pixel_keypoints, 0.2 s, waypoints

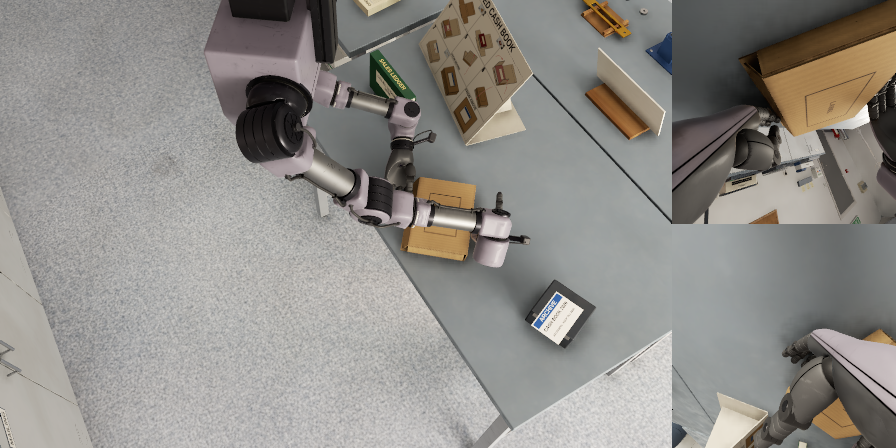R 426 -37 1702, 20 -81 54, 6 56 82, 96, tips 15 -13 123, 26 105 124, 5 106 125, -16 106 121, -40 103 103. L 199 -78 1714, 8 66 -75, 18 -75 -64, 33, tips 25 -83 93, 28 -124 114, 5 -137 117, -19 -136 106, -44 -122 85. Base. Camera 1581, -5 -47 -88

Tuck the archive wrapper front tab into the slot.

R651535503659459502651497503t500500500i500500499m500501500r500501500l500501499 L569417497578442495574468498t501500500i502488491m500499499r500500500l500500500 B500500500
